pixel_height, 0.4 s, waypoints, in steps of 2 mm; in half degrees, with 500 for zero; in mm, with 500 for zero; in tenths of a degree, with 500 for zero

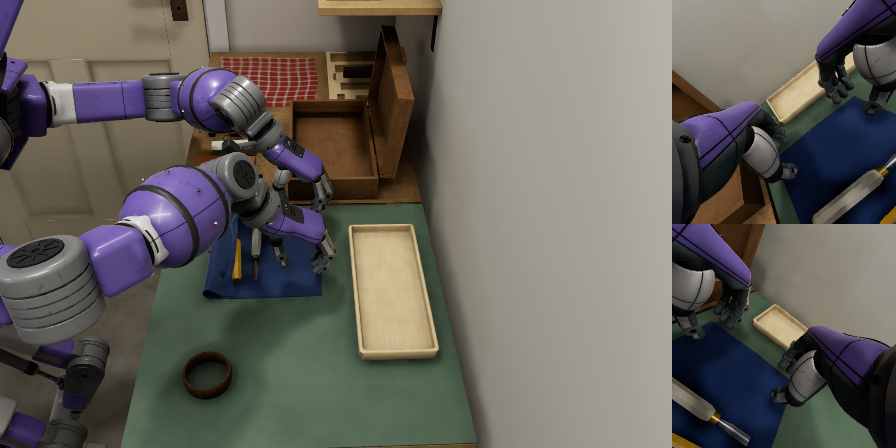R -48 734 749, -2 100 5, 99 1 17, 33, tips 15 23 124, 21 71 126, 4 70 126, -12 71 121. L -53 735 880, -2 100 -5, -99 -1 11, 33, tips 15 -23 124, 21 -71 125, 4 -70 125, -13 -71 122. Base. Camera 1634, 1 66 75, 100 -2 0

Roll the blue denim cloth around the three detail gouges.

R306258450500500499501t500500500i500500500m500500500 L306208449500500499499t500500500i500500500m500501500
